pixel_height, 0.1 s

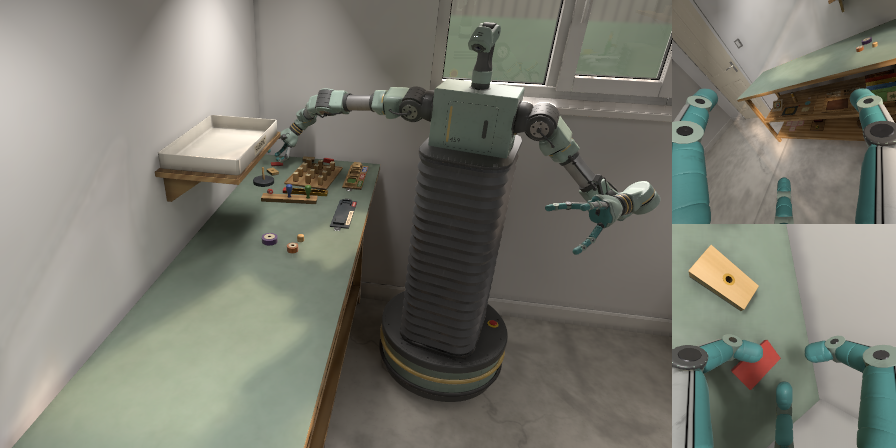R -272 832 2145, -64 75 -13, -55 -33 77, 47, tips 0 -32 132, 27 16 133, -27 16 132. L 653 635 1186, -93 18 -31, -33 -4 94, 142, tips 0 82 147, 71 -41 147, -71 -41 147. Base. Camera 875, 1 48 88, 100 -2 0

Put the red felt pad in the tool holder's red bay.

R272156040500500500499t500500500i500500500m501499500 L569221241 B500500500
